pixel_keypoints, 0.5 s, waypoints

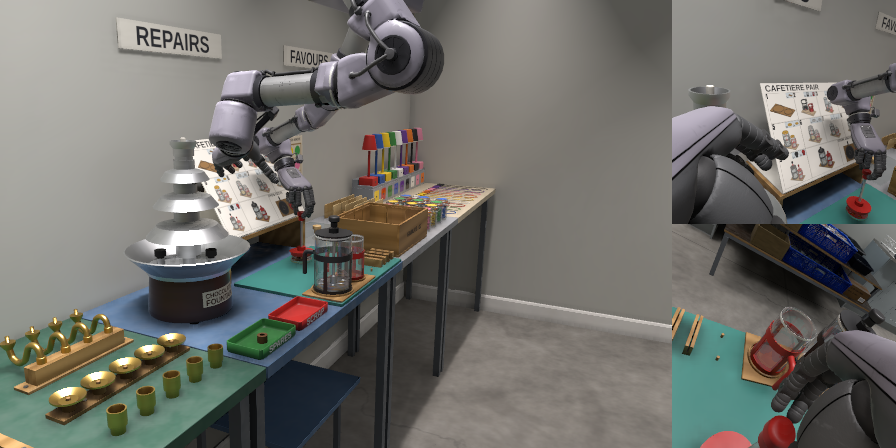R -104 -35 1648, 0 97 24, 64 18 -75, 33, tips 15 23 124, 23 71 125, 5 71 125, -11 40 66, -27 38 59. L -167 -117 1153, 37 52 77, 68 41 -60, 96, tips 15 10 124, 26 -103 125, 5 -104 125, -16 -104 121, -39 -101 104. Base. Camera 513, 1 -97 -23

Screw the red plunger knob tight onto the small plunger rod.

R465421500461479497469482501t500505500i500496500m500496500r500500500l500500500 L391361500437431500405403500t500500500i500498500m500500500r500500500l499500500 B500500500
